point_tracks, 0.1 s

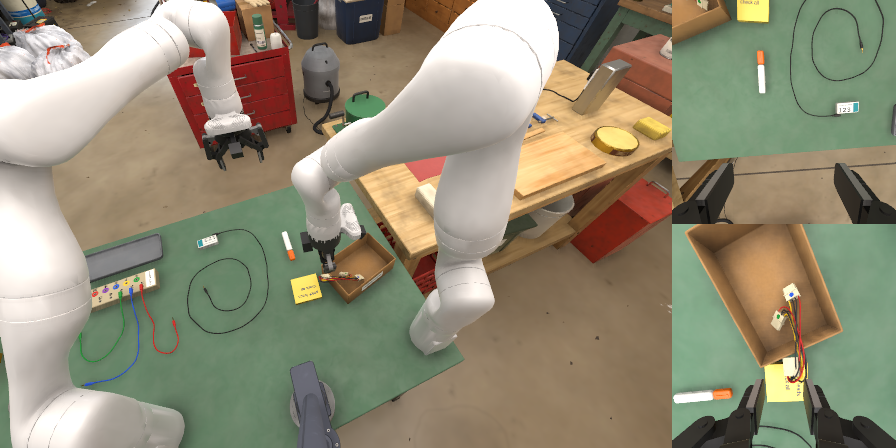R -26 92 775, 0 59 81, 23 78 -57, 36. L -240 -160 772, 0 59 80, -95 26 -19, 85. Camera 777, 0 -59 -80
0: (323.3, 232.4, 0.678)
1: (322.4, 249.7, 0.791)
2: (327.2, 268.5, 0.759)
10: (227.5, 119.3, 0.675)
11: (219.8, 164.9, 0.762)
12: (261.4, 155.8, 0.782)

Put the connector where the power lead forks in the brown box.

0: (323.5, 232.3, 0.679)
1: (322.6, 249.7, 0.792)
2: (327.2, 268.4, 0.759)
10: (227.5, 119.3, 0.675)
11: (219.8, 164.9, 0.761)
12: (261.4, 155.7, 0.782)
